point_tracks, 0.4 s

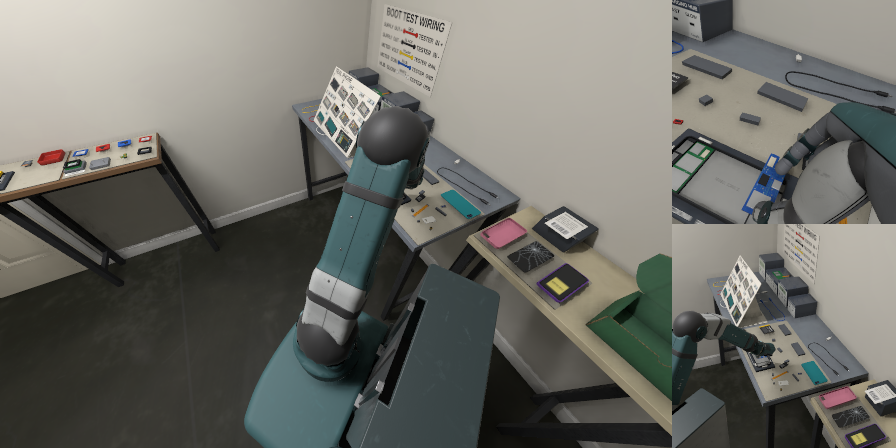R 247 -139 907, -28 28 92, 89 -30 36, 19, tips 15 22 124, 15 69 126, 7 44 69. Base. Head -59 50. Camera 1540, 0 -64 -77
0: (418.5, 171.7, 0.797)
1: (395.6, 187.9, 0.900)
2: (403.6, 185.4, 0.914)
3: (0.015, 0.022, 0.124)
4: (0.015, 0.069, 0.126)
5: (0.007, 0.044, 0.069)
base: (0.000, 0.000, 0.000)
head: (-1.035, 0.874)

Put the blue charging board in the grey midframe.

0: (417.9, 175.2, 0.805)
1: (396.9, 190.1, 0.911)
2: (401.8, 188.6, 0.920)
3: (0.015, 0.026, 0.124)
4: (0.015, 0.065, 0.125)
base: (0.000, 0.000, 0.001)
head: (-1.033, 0.875)
